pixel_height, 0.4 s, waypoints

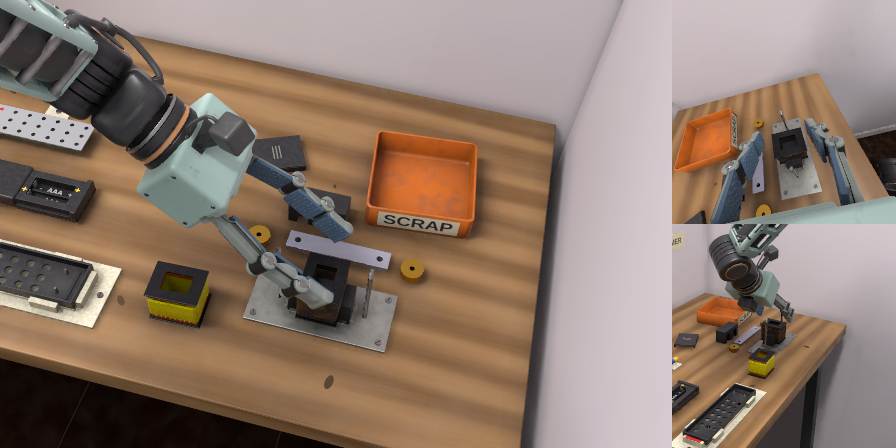R 21 637 451, 73 66 -18, -24 0 -97, 69. Camera 727, 4 79 61, 100 -6 0

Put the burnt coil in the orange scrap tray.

R318277057499501500497
